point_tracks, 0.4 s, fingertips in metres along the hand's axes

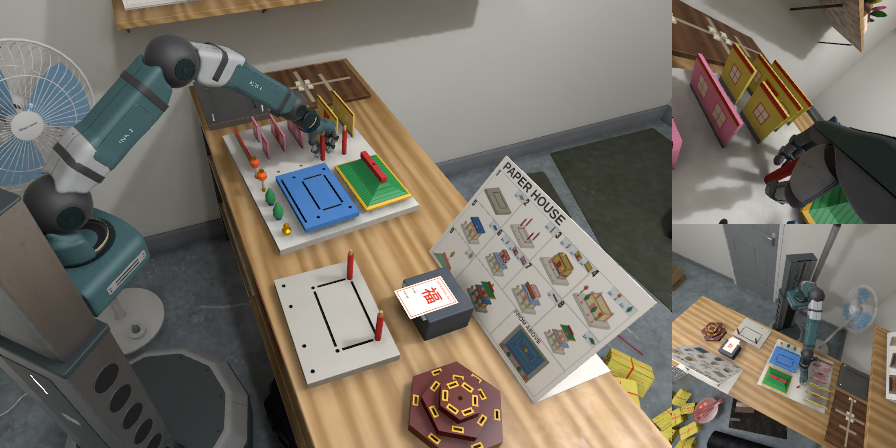R -41 -215 1429, -1 70 72, 72 -49 49, 23, tips 15 28 125, 24 65 126, 7 65 125. Base. Camera 928, 1 -70 -72
0: (320.7, 114.3, 1.343)
1: (315.8, 152.5, 1.418)
2: (326.4, 146.4, 1.439)
3 thumb: (0.015, 0.028, 0.125)
4 index: (0.024, 0.065, 0.126)
5 middle: (0.007, 0.065, 0.125)
base: (0.000, 0.000, 0.000)

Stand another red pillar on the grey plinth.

0: (320.7, 114.2, 1.343)
1: (317.6, 151.4, 1.422)
2: (324.7, 147.4, 1.436)
3 thumb: (0.015, 0.036, 0.125)
4 index: (0.024, 0.057, 0.126)
5 middle: (0.006, 0.058, 0.125)
